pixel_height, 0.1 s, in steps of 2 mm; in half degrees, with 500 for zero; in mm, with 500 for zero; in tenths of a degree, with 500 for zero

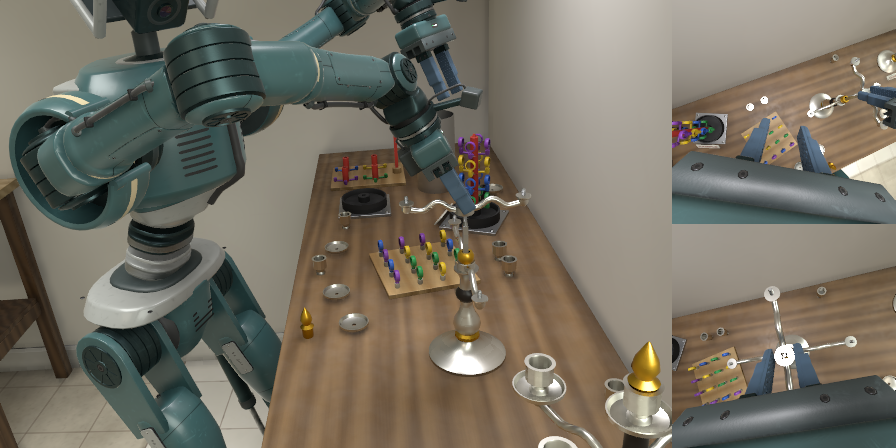R 152 364 849, 47 88 0, -2 1 -100, 27. L 171 255 1084, 34 91 -25, -59 0 -80, 39. Base. Camera 1439, -4 41 91, 100 10 0

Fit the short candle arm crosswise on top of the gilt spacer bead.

R463204533500500500473
